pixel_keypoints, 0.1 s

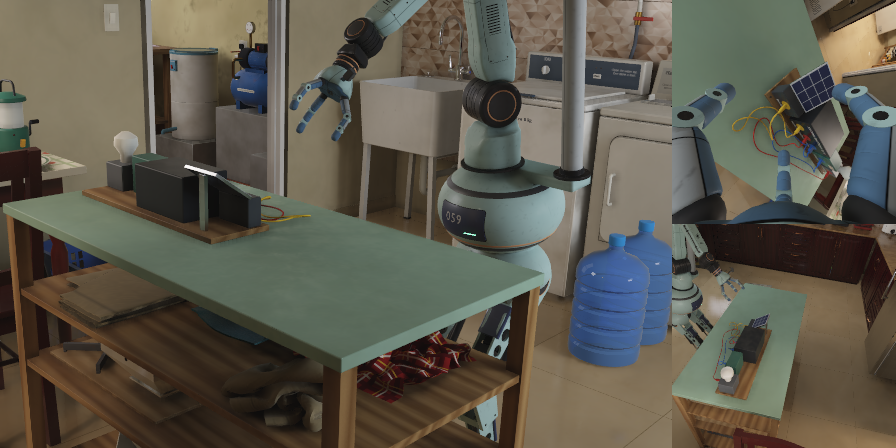R -59 -233 1903, -50 83 -25, -86 -45 23, 118, tips 0 -67 147, 58 33 146, -58 33 146. Base. Camera 565, 3 -96 -28

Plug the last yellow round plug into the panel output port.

R500286499501367499447327499t500500500i500500500m499500500 B500500500
